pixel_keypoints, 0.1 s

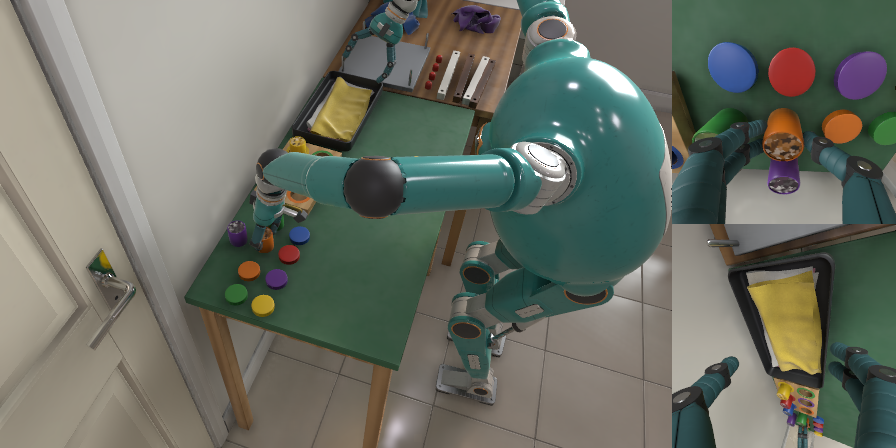R 79 -439 1525, -49 68 54, 82 58 1, 100, tips 0 -59 146, 12 58 147, -12 57 147. L -163 27 1247, -20 58 79, -34 71 -62, 36, tips 0 28 146, 12 -26 147, -12 -26 146. Base. Camera 1009, 1 -65 -76

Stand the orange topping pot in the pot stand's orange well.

R551205500509242500546281500t500500500i500500500m500500500 L433468500423526504431507496t500488496i500508497m500507498 B500500500
